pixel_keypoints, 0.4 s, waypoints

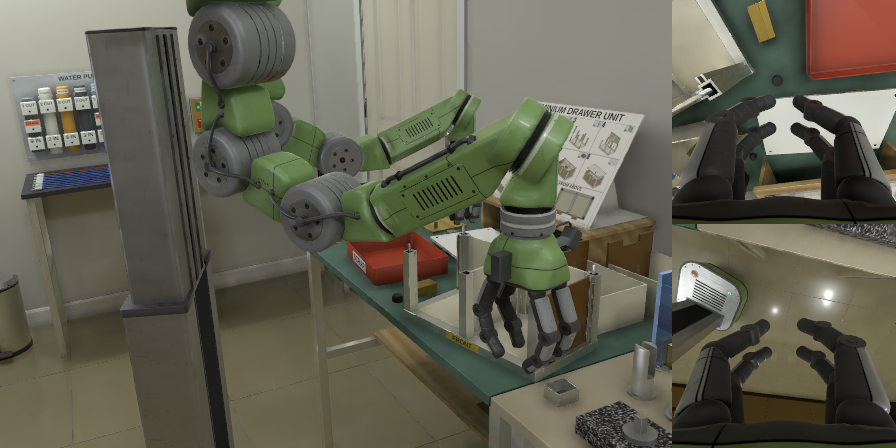R 226 150 752, 6 95 30, 57 21 -79, 29, tips 18 -23 147, 18 23 147, -18 23 147, -18 -23 146. L 301 -18 1490, 7 95 30, -15 -29 95, 18, tips 19 17 147, 18 -17 146, -18 -17 146, -18 16 146. Base. Camera 621, -6 -95 -30

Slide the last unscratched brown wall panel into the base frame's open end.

R688548497668675500704700495t500500500i500500500m500500500r500500500 L624414498622484498627490498t500500500i500500500m500500500r500500500 B503511523
